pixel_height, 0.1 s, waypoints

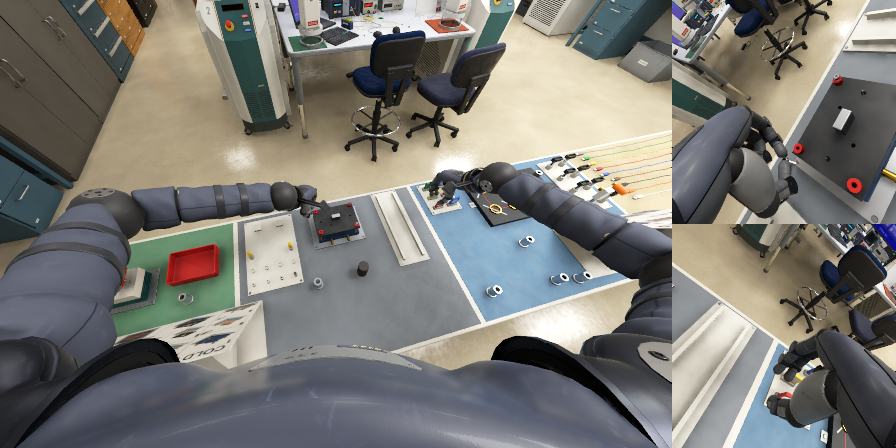R 334 583 459, 0 100 0, -25 0 97, 25, tips 15 27 125, 24 67 126, 6 66 125, -10 40 66, -22 39 60. L -87 628 436, 0 100 -1, -28 -1 -96, 0, tips 18 -35 106, 19 -55 107, 7 -44 69, -10 -41 61, -22 -40 55. Base. Head 0 59. Camera 735, 0 85 52, 100 0 0

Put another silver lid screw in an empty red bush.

R437196152500500500501t500500500m500500500r500500500l500500500 L313206100501498500500t499498499i500502499m500500501r500501501l500500500 B500500500 E499498
